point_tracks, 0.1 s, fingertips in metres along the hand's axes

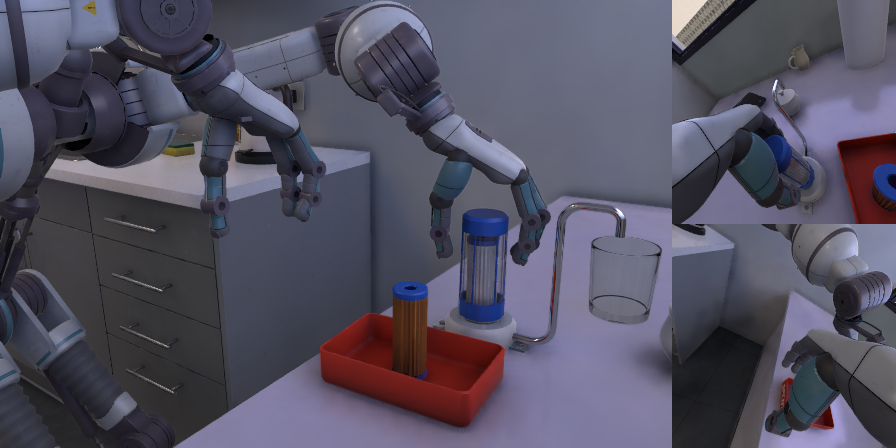R -90 -15 688, 2 96 28, 73 -20 66, 85, tips 21 5 154, 30 111 155, 6 111 155. L 187 29 750, 1 96 26, -98 -4 18, 72, tips 21 -11 153, 29 -104 155, 6 -104 155. Camera 367, -2 -96 -28
0: (252.5, 105.8, 0.654)
1: (219.7, 219.0, 0.653)
2: (293.0, 202.0, 0.722)
3 thumb: (0.021, 0.005, 0.154)
4 index: (0.030, 0.111, 0.155)
5 middle: (0.006, 0.111, 0.155)
10: (487.4, 151.6, 0.719)
11: (444.9, 243.6, 0.759)
12: (519.1, 247.2, 0.742)
13 thumb: (0.021, -0.011, 0.153)
14 index: (0.029, -0.104, 0.155)
15 middle: (0.006, -0.104, 0.155)

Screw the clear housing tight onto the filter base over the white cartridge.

0: (251.8, 105.4, 0.653)
1: (219.1, 218.9, 0.652)
2: (292.7, 201.7, 0.721)
10: (487.6, 151.4, 0.716)
11: (449.7, 249.1, 0.736)
12: (514.5, 241.6, 0.761)
13 thumb: (0.021, -0.012, 0.153)
14 index: (0.029, -0.105, 0.155)
